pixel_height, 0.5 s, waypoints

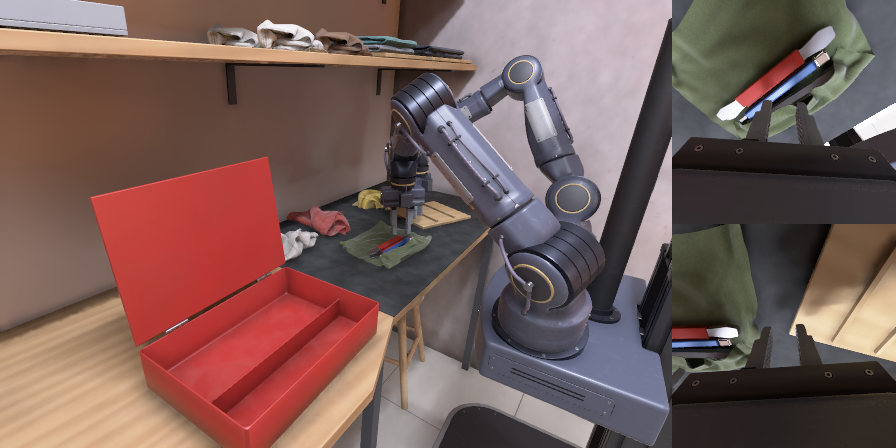R 265 415 1128, 7 100 -6, 61 0 80, 28. L 192 408 973, 5 100 -4, 99 -5 11, 29. Base. Camera 471, 1 38 93, 100 -2 0

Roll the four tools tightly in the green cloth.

R415212056 L399232052503542501486 B500500500
